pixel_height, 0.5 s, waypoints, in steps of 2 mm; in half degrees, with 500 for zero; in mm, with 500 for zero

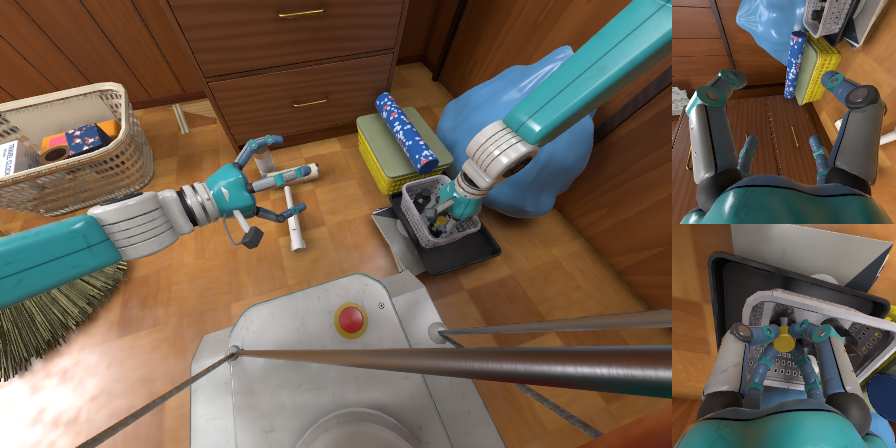R 250 458 266, 0 100 1, 23 0 97, 18, tips 0 -15 122, 15 0 123, 0 17 122, -16 0 122. L -81 295 261, 77 24 59, 29 68 -67, 100, tips 0 57 123, 57 0 123, 0 -57 123, -57 0 123. Camera 576, 0 87 49, 100 0 0

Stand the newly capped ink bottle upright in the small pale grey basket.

R440220058500500500509t500495501i505500500m500505501r495500500 L288175140500500500501t500501500i501500500m500499500r500500500
